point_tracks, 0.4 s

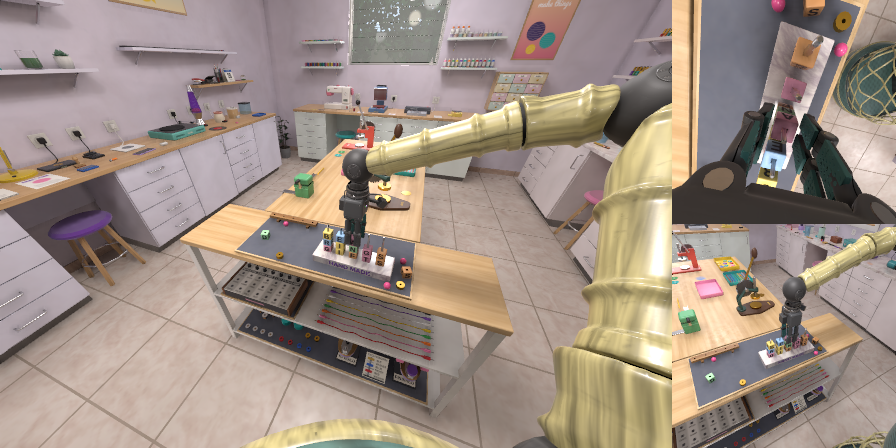R 60 37 713, 0 81 58, -36 55 -76, 36. Base. Head -12 36. Camera 578, 0 -81 -59
0: (355.8, 202.0, 0.643)
1: (356.4, 229.7, 0.735)
2: (351.1, 240.0, 0.692)
base: (0.000, 0.000, 0.000)
head: (-0.209, 0.627)

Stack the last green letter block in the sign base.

0: (348.4, 182.7, 0.617)
1: (349.9, 213.4, 0.711)
2: (344.1, 224.0, 0.665)
